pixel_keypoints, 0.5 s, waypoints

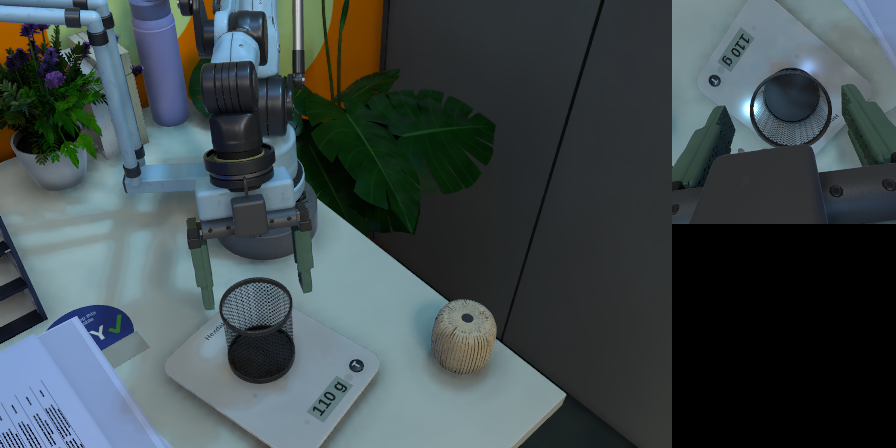R -85 67 686, 7 91 40, -97 15 -18, 94. Camera 1414, 1 -74 -67

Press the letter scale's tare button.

R489462506526608495471625507
